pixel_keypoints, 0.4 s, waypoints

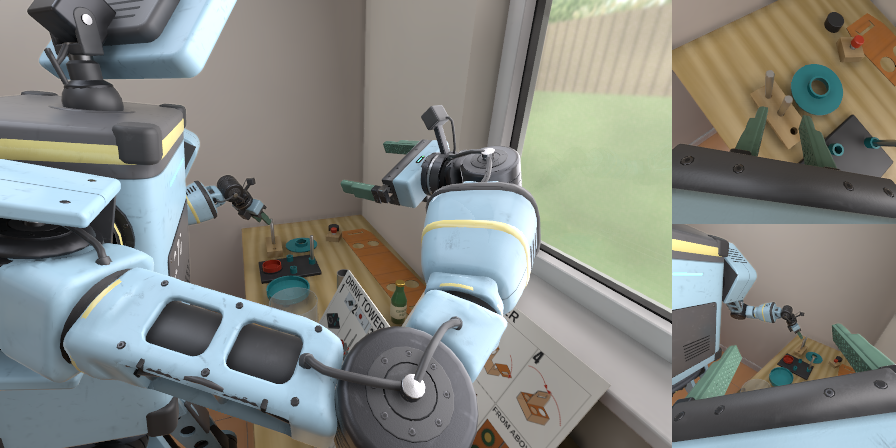R 60 -99 591, -68 -21 70, 64 -64 43, 110. L -274 -15 1301, 36 49 79, 84 21 -51, 39. Base. Camera 641, -1 -92 -40

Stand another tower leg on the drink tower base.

R594424501 L420481540443507537431502536 B500500500
